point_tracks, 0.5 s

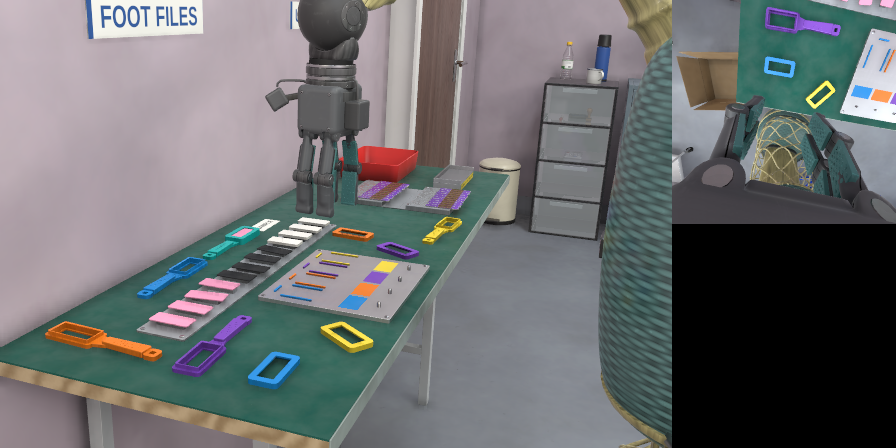R -11 -36 951, -3 96 28, 45 -24 86, 58. Camera 503, 3 -96 -29
0: (329.2, 104.5, 0.917)
1: (312.7, 201.9, 0.918)
2: (339.9, 189.6, 0.985)

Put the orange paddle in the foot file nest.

0: (254.3, 139.7, 0.949)
1: (241.4, 232.4, 0.956)
2: (266.3, 220.9, 1.011)
